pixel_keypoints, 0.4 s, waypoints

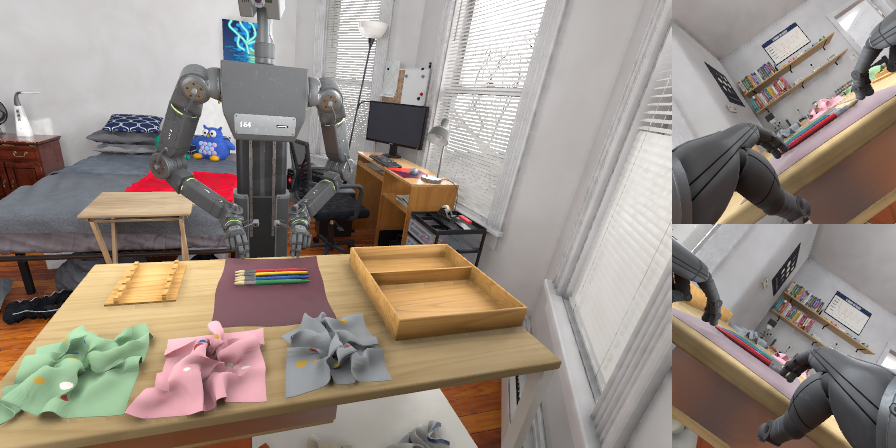R -280 103 1031, 27 93 -24, 25 -31 -92, 60, tips 12 3 105, 20 76 105, 5 76 105, -8 34 55, -17 33 50. L -133 102 1064, -7 94 -33, -24 31 92, 60, tips 13 -3 105, 20 -76 106, 5 -75 105, -8 -34 56, -18 -32 50. Base. Camera 499, 8 -93 -37

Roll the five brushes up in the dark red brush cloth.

R401496501409554505408546497t500500500i500500500m500500500r500500500l500500500 L462496501456553505459543497t500500500i500500500m500499500r500500500l500500500 B500500500
